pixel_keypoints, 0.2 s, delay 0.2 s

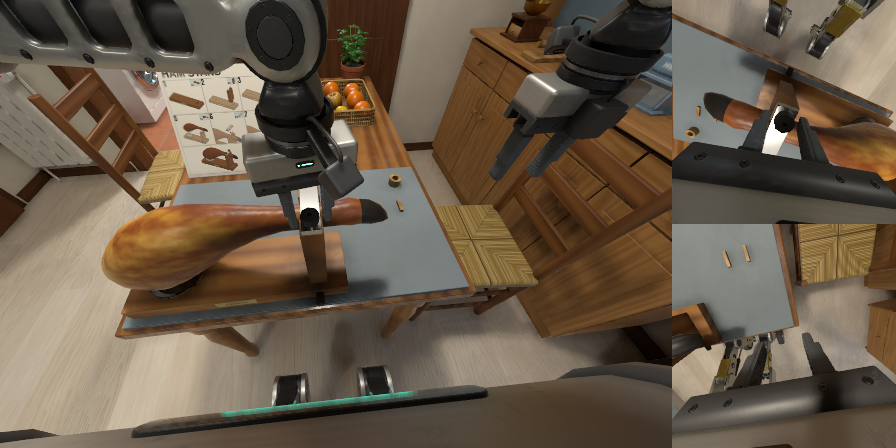R 270 -82 342, 0 60 80, 99 -9 7, 50. L -37 -13 324, 0 60 80, -96 22 -17, 38. Base. Head -5 53. Camera 1268, 0 -60 -80

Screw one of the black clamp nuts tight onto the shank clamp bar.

R750284500 L462371500465485514482484486 B500500500
